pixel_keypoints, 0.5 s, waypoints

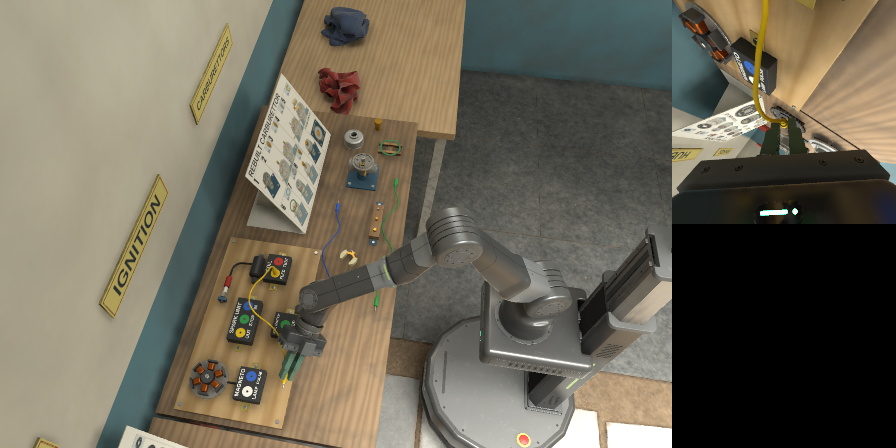R -124 379 1341, -41 91 11, 81 31 50, 11. Base. Camera 1420, -3 -54 -84

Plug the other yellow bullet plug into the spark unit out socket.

R462641485432693496437692498 B500500500
